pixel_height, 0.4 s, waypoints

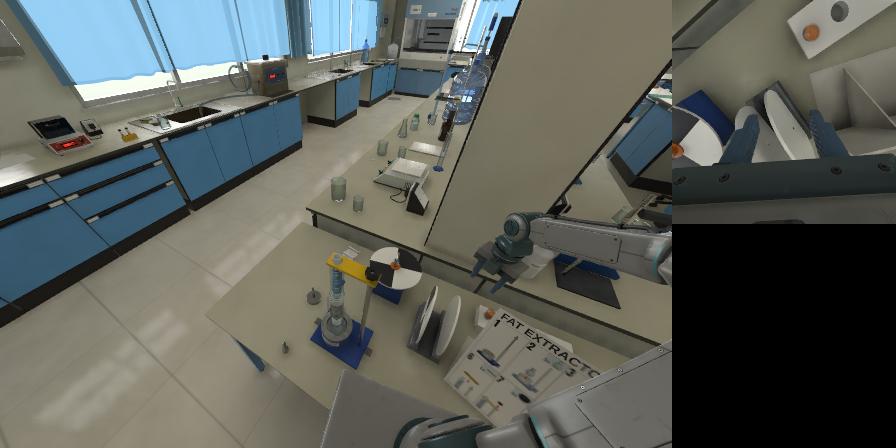R 449 583 387, 0 100 0, 51 0 -86, 54. Base. Camera 844, 0 67 74, 100 0 0

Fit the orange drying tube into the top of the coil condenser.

R498304132501515499500 B500500500
